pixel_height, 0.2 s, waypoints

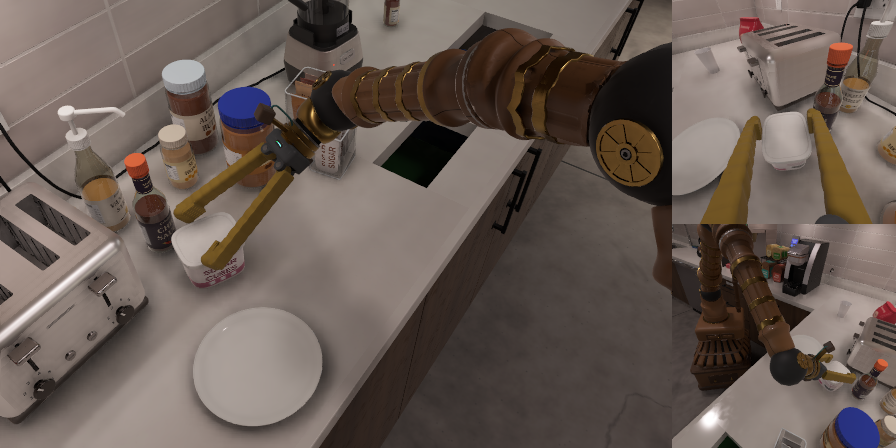R -218 740 614, -72 54 -44, -53 -2 85, 94. Camera 833, 1 76 65, 100 -1 0

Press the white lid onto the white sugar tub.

R201237085499500501488
